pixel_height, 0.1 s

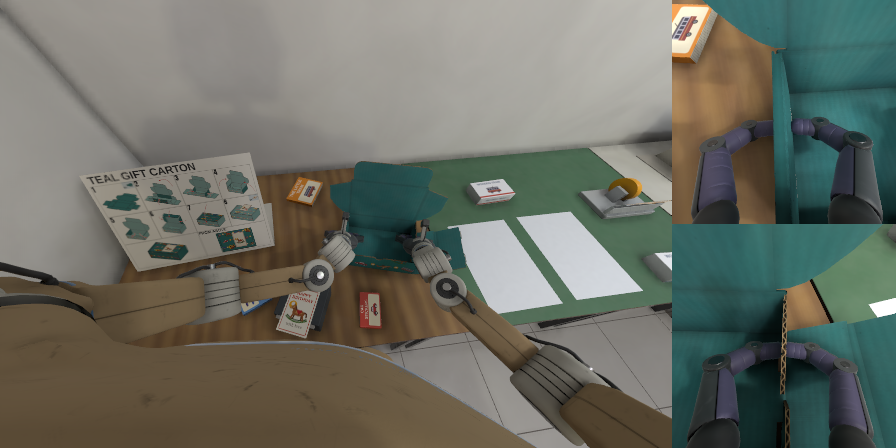R 255 642 395, 13 66 74, 99 0 -17, 0, tips 0 -8 128, 0 6 130. L 29 638 407, 12 71 69, 98 0 -18, 10, tips 0 14 128, 0 -12 127. Base. Head 14 55. Camera 658, 0 82 57, 100 0 0

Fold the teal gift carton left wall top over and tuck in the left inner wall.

R410237011500500500500t500512492i500478484 L344233019501501500490t500493498i500510497 B500500500
